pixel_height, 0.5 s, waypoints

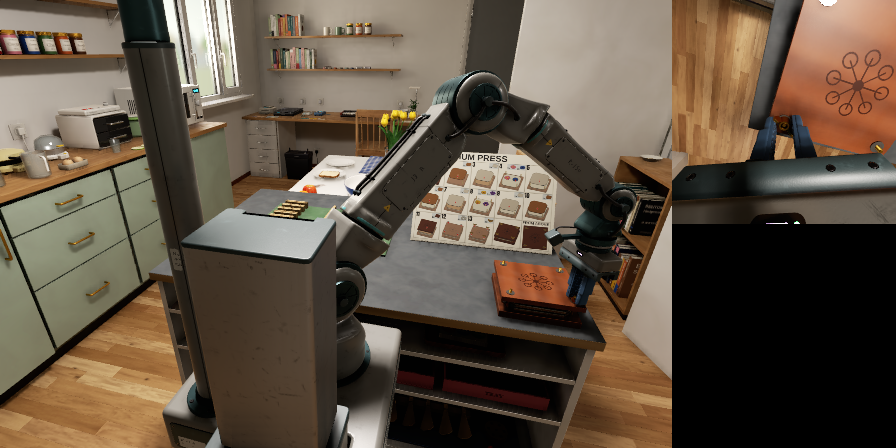R 523 484 677, 0 100 0, -12 0 99, 19. Base. Camera 560, 0 42 91, 100 1 0

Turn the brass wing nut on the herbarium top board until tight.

R576295076500501500510 B500500500
